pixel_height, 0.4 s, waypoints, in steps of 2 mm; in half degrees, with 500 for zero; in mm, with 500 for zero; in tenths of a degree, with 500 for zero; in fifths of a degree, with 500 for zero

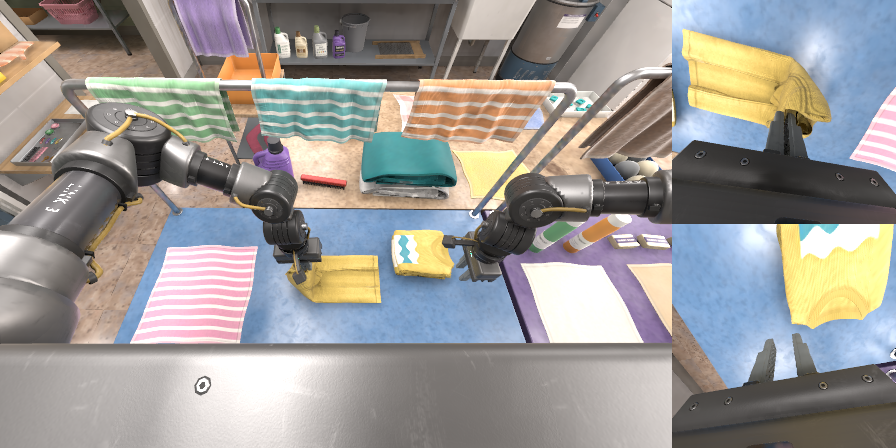R 340 645 252, 1 100 0, 1 0 100, 24. L -81 662 275, 12 99 0, -99 12 1, 3. Base. Head 0 58. Camera 1626, 0 85 53, 100 0 0

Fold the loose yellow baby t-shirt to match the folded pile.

R462270490 L323263487500500503498 B500500500
